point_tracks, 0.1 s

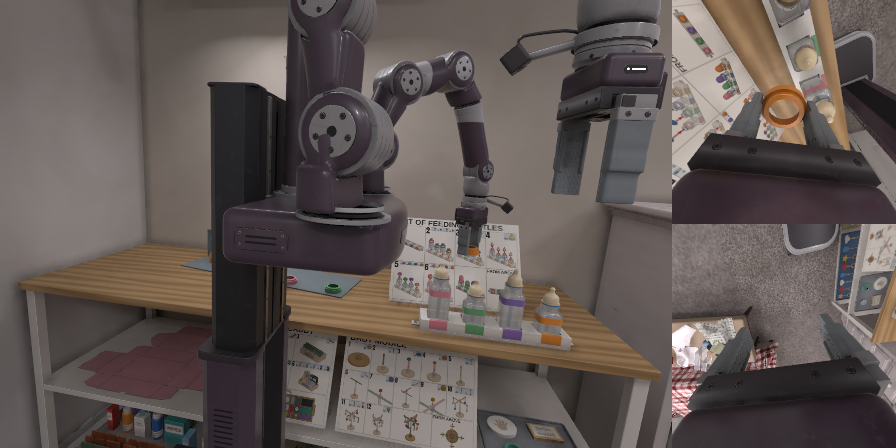R 268 -39 387, -5 98 17, 17 -16 97, 94. L 380 72 1045, -6 98 18, -71 8 -70, 57. Base. Camera 455, 5 -98 -17
0: (607.5, 67.0, 0.367)
1: (618.4, 190.0, 0.332)
2: (563.5, 183.2, 0.443)
10: (472.5, 206.7, 1.024)
11: (461.0, 249.9, 1.018)
12: (473.2, 246.4, 1.072)
base: (0.000, 0.000, 0.000)

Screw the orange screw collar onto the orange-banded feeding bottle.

0: (607.7, 67.1, 0.367)
1: (618.6, 190.1, 0.332)
2: (563.6, 183.3, 0.443)
10: (494.2, 207.7, 1.000)
11: (484.2, 251.9, 0.996)
12: (493.0, 248.4, 1.045)
